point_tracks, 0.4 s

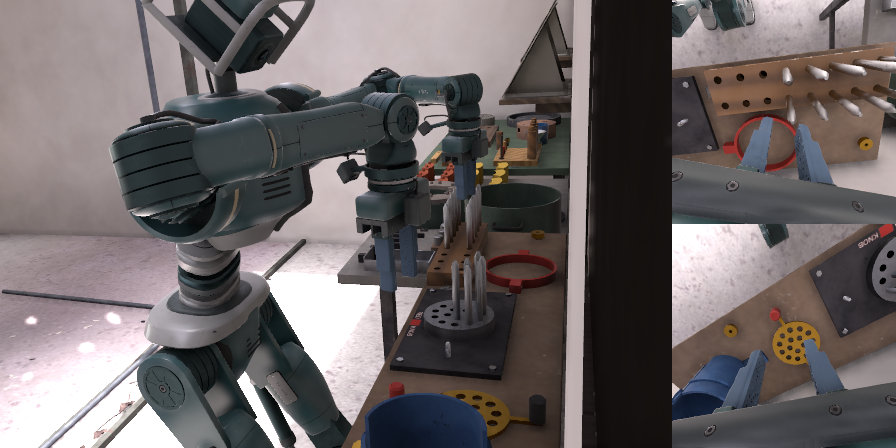R 84 67 894, 9 95 30, 58 -30 76, 44. L 270 -68 1396, 9 95 32, 62 -30 73, 26. Base. Camera 540, -8 -95 -30
0: (391.9, 186.2, 0.858)
1: (385.4, 281.9, 0.870)
2: (409.9, 265.1, 0.918)
10: (463.4, 133.2, 1.359)
11: (470.1, 187.3, 1.413)
12: (459.5, 193.1, 1.380)
base: (0.000, 0.000, 0.000)

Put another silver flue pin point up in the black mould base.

0: (392.2, 186.4, 0.858)
1: (385.6, 282.1, 0.870)
2: (410.1, 265.3, 0.918)
10: (463.8, 150.0, 1.382)
11: (470.3, 202.5, 1.437)
12: (459.9, 208.6, 1.404)
